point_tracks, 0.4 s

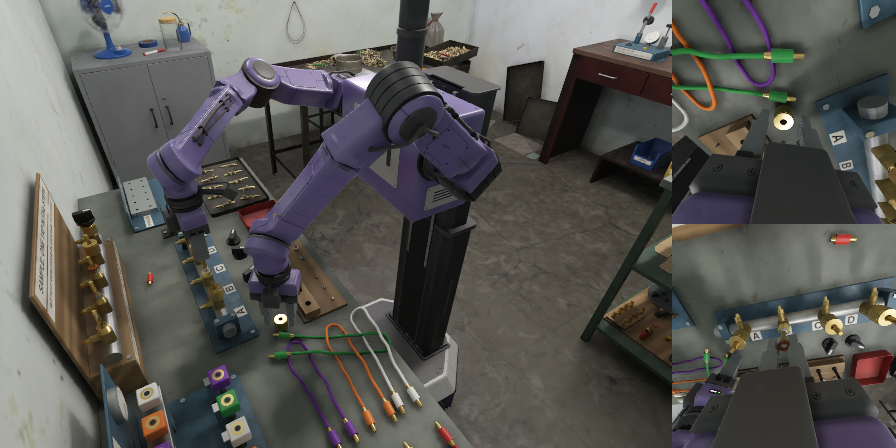R -290 59 861, 1 79 61, -49 -52 70, 16. L -119 197 857, 1 79 61, -99 -5 9, 42. Base. Camera 1548, -1 -79 -61
0: (185.9, 204.2, 0.788)
1: (201.4, 255.3, 0.849)
2: (197.1, 245.6, 0.874)
10: (273.3, 275.5, 0.784)
11: (265.0, 314.6, 0.860)
12: (293.6, 316.7, 0.854)
base: (0.000, 0.000, 0.000)

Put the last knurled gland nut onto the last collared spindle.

0: (187.5, 207.9, 0.794)
1: (201.7, 256.2, 0.860)
2: (199.3, 250.9, 0.874)
10: (274.3, 279.0, 0.790)
11: (265.8, 317.5, 0.866)
12: (294.3, 319.7, 0.860)
